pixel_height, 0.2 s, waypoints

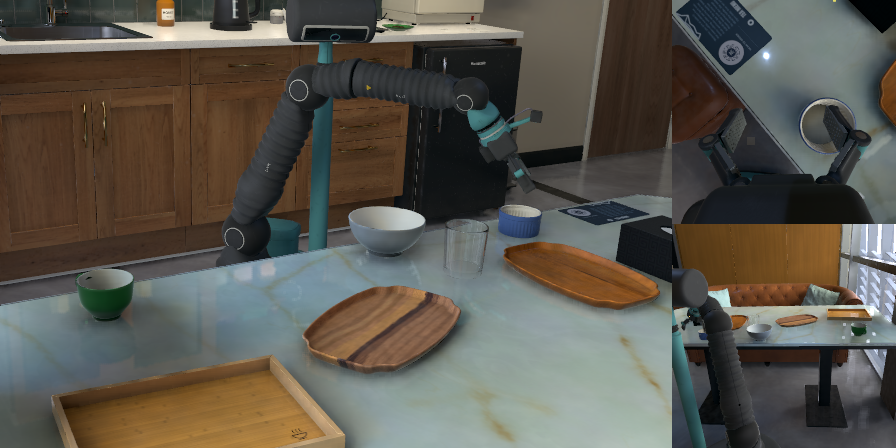R 441 503 1819, 61 79 -7, -11 0 -99, 96. Camera 591, 1 32 95, 100 -5 0

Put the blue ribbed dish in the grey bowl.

R527184088500500500500
